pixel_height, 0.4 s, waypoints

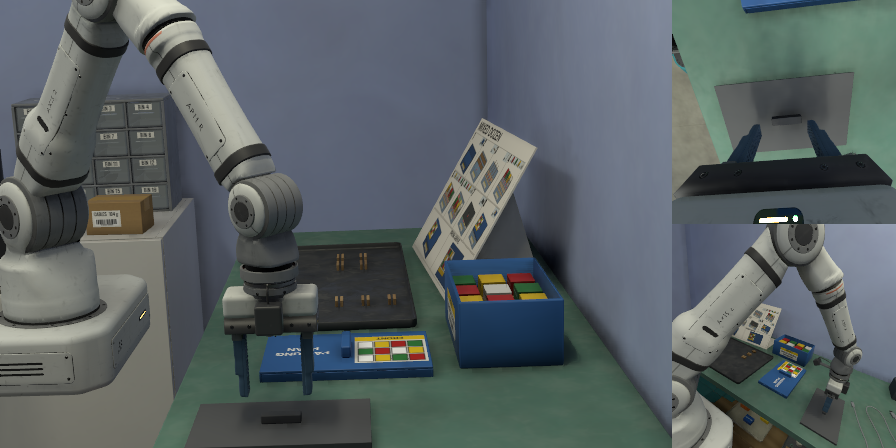R -93 462 1185, 0 100 0, 100 0 -3, 66. Base. Camera 520, -1 22 98, 100 4 0

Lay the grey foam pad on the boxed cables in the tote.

R280410023500500499460 B500500500
